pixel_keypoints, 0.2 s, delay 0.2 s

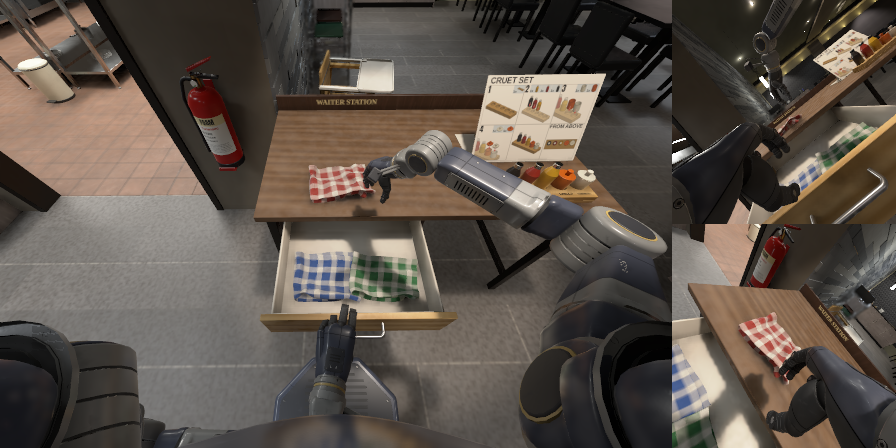R 116 -95 697, 0 58 81, -45 -73 52, 54, tips 15 12 124, 24 81 125, 6 82 125, -10 40 66, -21 39 60. L 25 239 570, 10 -3 99, -14 99 5, 45, tips 15 -17 124, 24 -77 125, 6 -77 125, -10 -40 66, -21 -39 59. Base. Head 0 54. Camera 1452, 0 -58 -81

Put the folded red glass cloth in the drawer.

R542397521544459517529432521t500500500i500500500m500500500r500500500l500500500 L495641517499638506504598518t500500500i500500500m500500500r500500500l500500500 B500500500
